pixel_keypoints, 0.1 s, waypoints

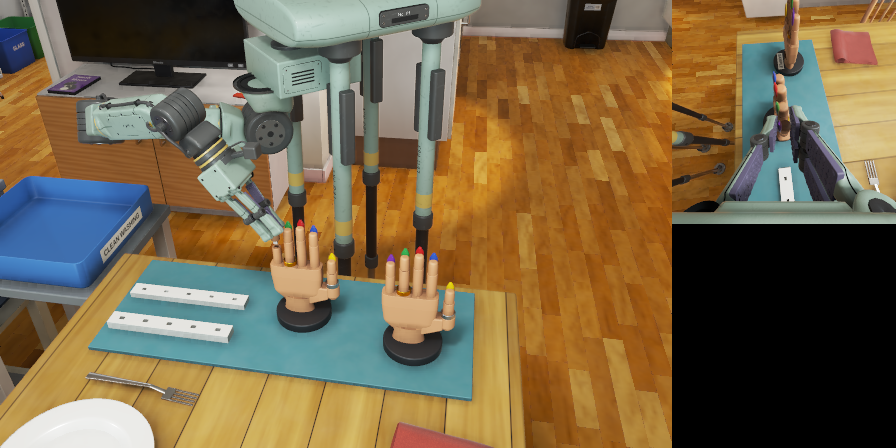R -114 2 1091, 61 75 26, -31 52 -79, 16. Base. Camera 1622, -3 -83 -55

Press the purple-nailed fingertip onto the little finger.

R392431504438504500434513512 B500500500
